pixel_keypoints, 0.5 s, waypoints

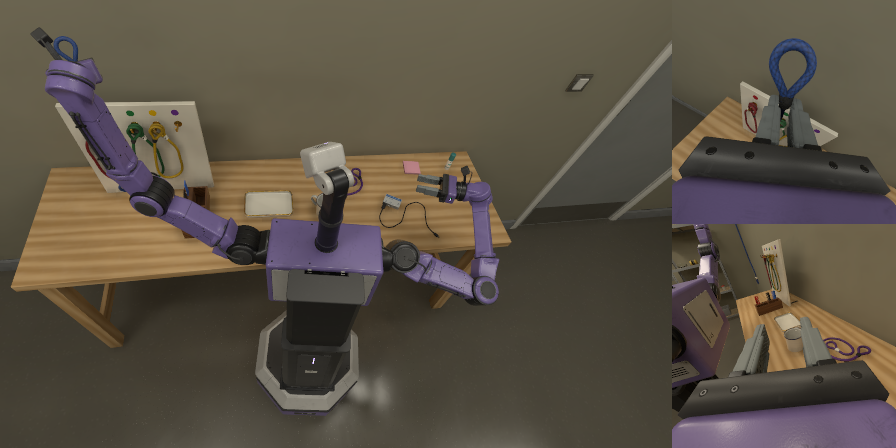R 301 -144 1340, -98 -20 8, 21 -79 58, 42. L -626 -374 914, -46 -45 77, 87 -40 29, 15. Base. Camera 1283, 11 -57 -82

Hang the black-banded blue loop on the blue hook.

R616448500582448500584429500 L216349580228335575219336578 B500500500
